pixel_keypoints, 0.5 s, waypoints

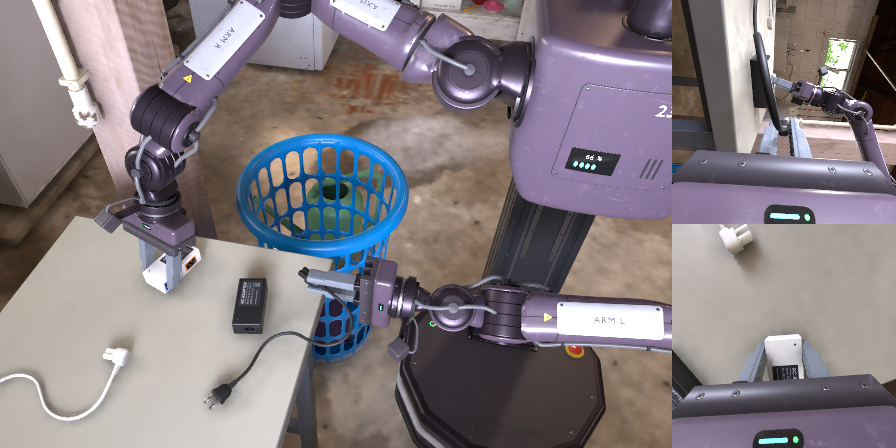R -291 82 909, -14 83 54, -85 -38 37, 45. L -31 89 848, -97 -17 17, -1 -70 -71, 13. Camera 1532, 0 -69 -72

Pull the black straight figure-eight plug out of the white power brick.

R323481498344586495307556502 L555606500479578506480590495
